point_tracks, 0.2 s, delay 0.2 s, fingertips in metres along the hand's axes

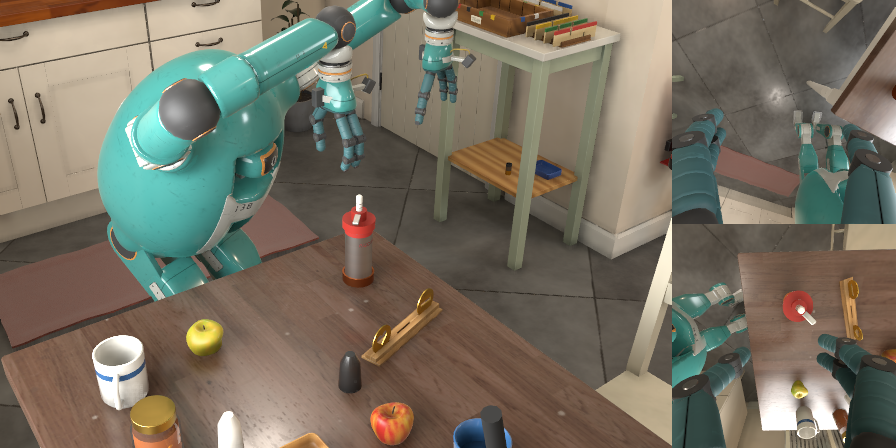R -1 -132 1473, 0 86 51, 59 41 -70, 75, tips 0 -47 146, 12 45 146, -12 45 147. L 218 -260 1760, 0 86 51, -53 44 -73, 126, tips 0 75 145, 12 -74 147, -12 -74 147. Base. Camera 922, 0 -86 -51
0: (334.0, 90.1, 1.411)
1: (319.7, 142.6, 1.506)
2: (349.7, 160.6, 1.440)
3 thumb: (0.000, -0.047, 0.146)
4 index: (0.012, 0.045, 0.146)
5 middle: (-0.012, 0.045, 0.147)
10: (437.0, 52.7, 1.698)
11: (418.6, 116.6, 1.707)
12: (447.6, 94.7, 1.813)
13 thumb: (0.000, 0.075, 0.145)
14 index: (0.012, -0.074, 0.147)
15 middle: (-0.012, -0.074, 0.147)
base: (0.000, 0.000, 0.000)

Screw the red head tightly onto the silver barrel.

done
